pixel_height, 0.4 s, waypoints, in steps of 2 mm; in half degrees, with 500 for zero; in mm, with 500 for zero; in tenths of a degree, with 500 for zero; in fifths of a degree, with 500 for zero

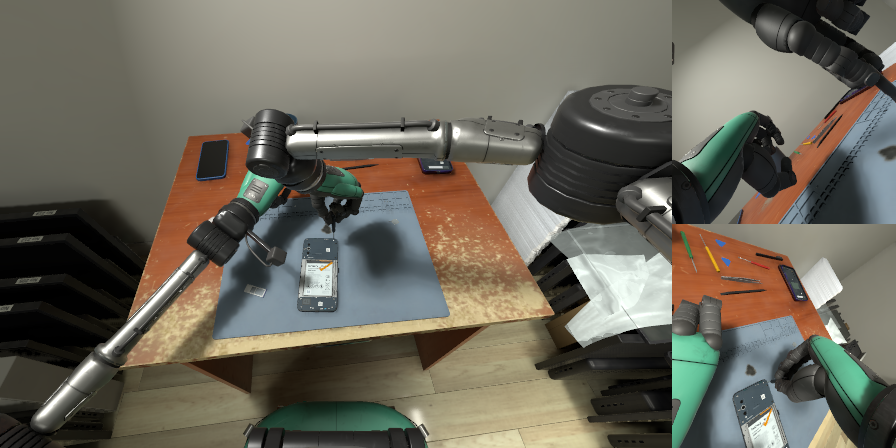R -8 414 332, -1 99 -11, 79 8 61, 0, tips 13 38 125, 21 48 122, 4 54 122, -9 33 67, -19 34 62. L -98 434 443, 26 63 73, -38 76 -52, 10, tips 17 -29 107, 18 -65 108, 6 -43 74, -10 -40 66, -21 -40 60. Base. Head 0 44. Camera 1259, 0 80 60, 100 0 0

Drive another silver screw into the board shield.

R331215422499516500501t498508497i500499500m501494497r500500500l501500500 L291182412500500500499t500500500i500501500m500500500r500500499l499500499 B500500500 E500500
